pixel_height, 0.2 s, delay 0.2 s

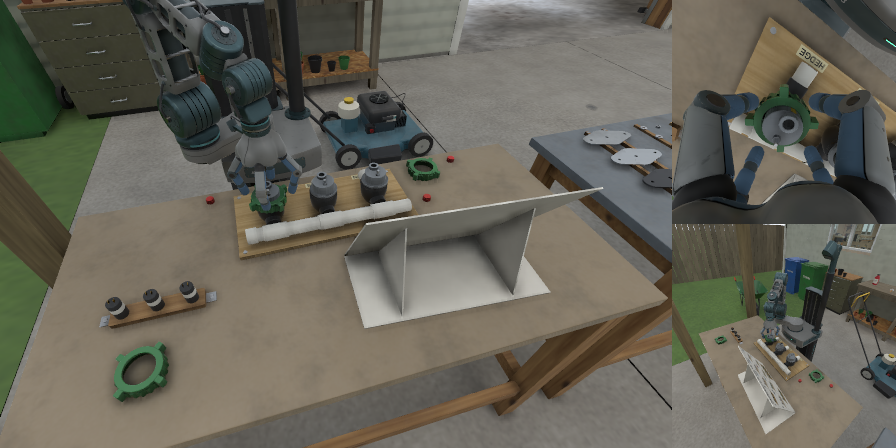R -170 536 643, 0 100 1, 100 0 4, 93, tips 0 -56 158, 56 0 157, 0 56 157, -56 0 157. Base. Camera 647, -1 72 70, 100 1 0

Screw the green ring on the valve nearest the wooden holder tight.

R268187110500397500501t500500500i500500500m500500500r500500500 B500500500
